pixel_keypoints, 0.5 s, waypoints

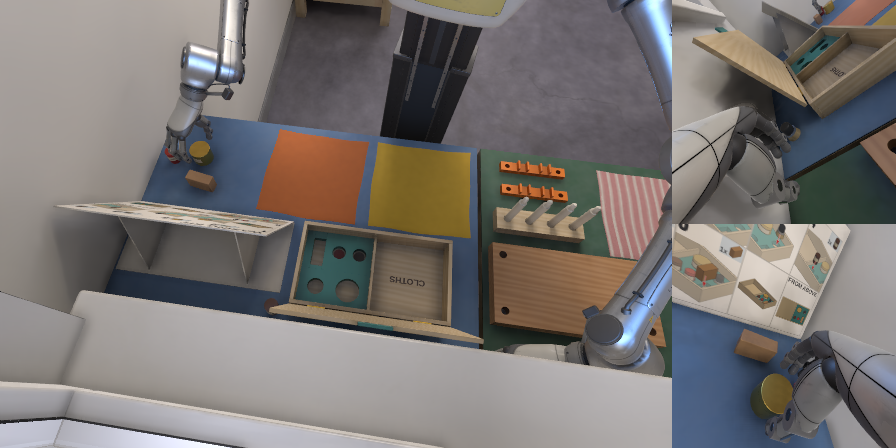R -379 -212 1054, 0 42 91, -62 71 -33, 72, tips 11 7 134, 25 95 136, 6 95 135, -11 96 131. L 352 296 799, -9 50 86, 100 6 6, 42, tips 14 -22 134, 25 -79 136, 6 -80 135, -11 -81 131. Base. Camera 926, 1 -42 -91

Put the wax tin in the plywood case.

R349345514375374511353402514t500502500i500498500m500498500r500498500 L697692500682711500651709500t500500500i500500500r500500500 B500500500
